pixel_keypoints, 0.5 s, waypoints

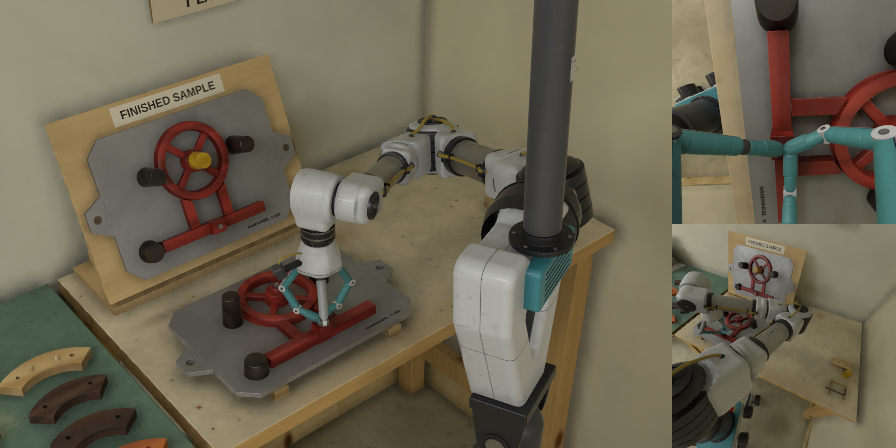R -27 193 1692, 2 83 55, -11 -55 83, 2, tips 0 -7 166, 7 3 167, 0 8 167. Base. Camera 1141, -2 -83 -55

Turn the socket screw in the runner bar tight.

R484579499491663499480652499t500495500i503502500m493502500
